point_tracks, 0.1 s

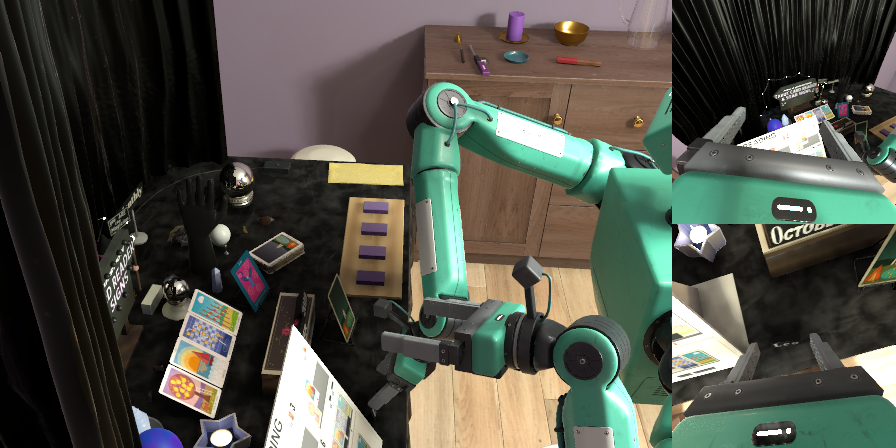R 79 287 1386, -49 64 59, 21 -57 80, 75. L 94 120 936, -87 -9 49, 50 -25 83, 110. Base. Camera 1857, 0 -81 -58
0: (416.4, 346.9, 1.316)
1: (374.7, 403.7, 1.349)
2: (383.5, 364.6, 1.424)
10: (510.3, 338.3, 0.877)
11: (434.0, 304.5, 0.990)
12: (389.4, 342.8, 0.882)
base: (0.000, 0.000, 0.000)

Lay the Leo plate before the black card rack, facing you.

0: (414.2, 347.0, 1.316)
1: (374.1, 404.7, 1.350)
2: (383.1, 365.7, 1.425)
10: (510.4, 338.5, 0.877)
11: (434.1, 304.7, 0.990)
12: (389.5, 342.9, 0.882)
